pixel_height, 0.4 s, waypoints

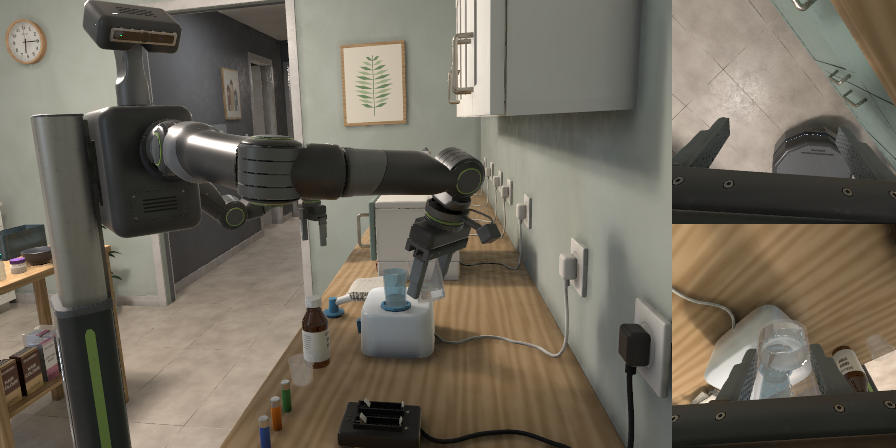R 140 283 860, -22 95 23, -73 0 -68, 53. L -95 383 1721, 0 100 0, 55 0 -83, 110. Camera 432, -1 19 98, 100 5 0

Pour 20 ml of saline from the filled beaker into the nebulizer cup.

R422297134517523513496 L313239049500500500500
